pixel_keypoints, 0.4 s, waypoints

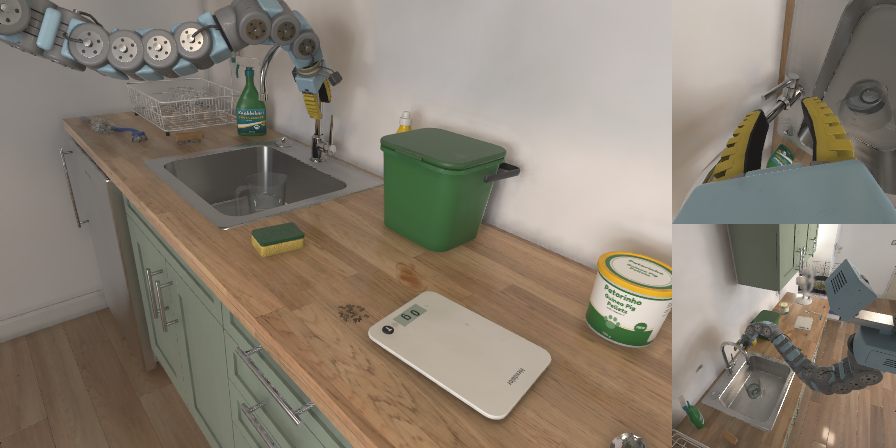R -41 -321 1239, 19 52 83, -37 83 -43, 47. Base. Camera 1371, 4 -89 -45

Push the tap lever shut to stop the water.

R483270540497308535490331539 B500500500
